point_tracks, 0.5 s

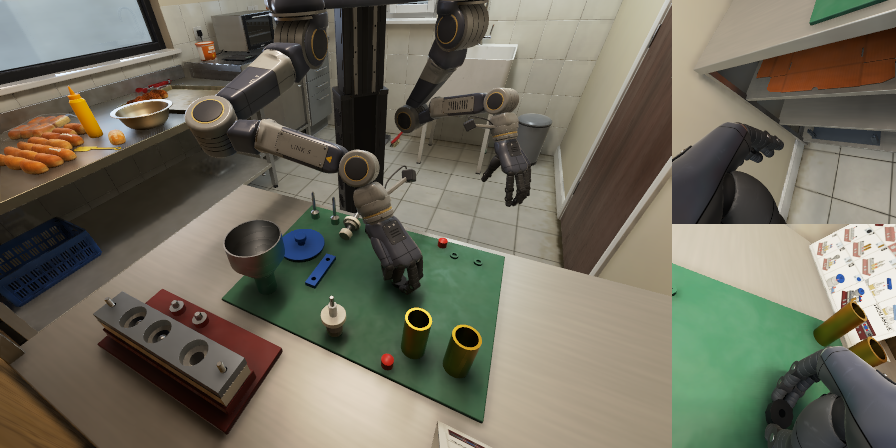R 129 110 614, 6 78 62, 54 50 -68, 21, tips 15 29 124, 23 64 125, 6 66 125, -10 42 57, -22 41 51. L 460 -98 863, 3 72 69, -26 -66 70, 96, tips 15 12 123, 21 -106 124, 4 -106 125, -13 -107 122, -28 -104 102. Base. Camera 1321, -6 -78 -63
0: (403.7, 232.2, 0.539)
1: (391.9, 271.3, 0.628)
2: (405.8, 284.0, 0.599)
3: (0.015, 0.029, 0.124)
4: (0.023, 0.064, 0.125)
5: (0.006, 0.066, 0.125)
6: (-0.010, 0.042, 0.057)
7: (-0.022, 0.041, 0.051)
10: (511.9, 151.4, 0.780)
11: (483.9, 177.4, 0.904)
12: (509.8, 201.1, 0.822)
13: (0.015, 0.012, 0.123)
14: (0.021, -0.106, 0.124)
15: (0.004, -0.106, 0.125)
16: (-0.013, -0.107, 0.122)
17: (-0.028, -0.104, 0.102)
base: (0.000, 0.000, 0.000)

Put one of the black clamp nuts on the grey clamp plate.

0: (401.0, 203.5, 0.490)
1: (391.2, 252.4, 0.574)
2: (401.0, 260.6, 0.555)
3: (0.016, 0.041, 0.121)
4: (0.023, 0.058, 0.124)
5: (0.006, 0.060, 0.123)
6: (-0.010, 0.043, 0.056)
7: (-0.022, 0.042, 0.051)
